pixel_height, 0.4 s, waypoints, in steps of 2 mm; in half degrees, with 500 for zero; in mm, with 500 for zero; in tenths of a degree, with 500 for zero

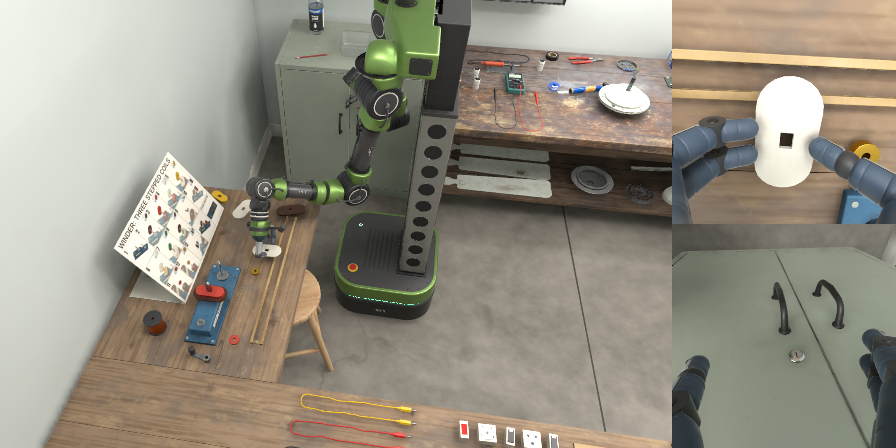R 116 1495 2053, -10 91 39, -99 -13 5, 126, tips 0 -75 146, 12 74 147, -12 74 147. L -245 1367 1064, 9 100 -4, -20 -2 -98, 38, tips 0 28 129, 12 -27 131, -12 -27 131. Base. Camera 2175, 0 76 65, 100 1 0

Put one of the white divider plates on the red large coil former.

R361105340500500500500i500500500m500500500 L248254429484500528485t500489495i500509497m500509497 B500500500
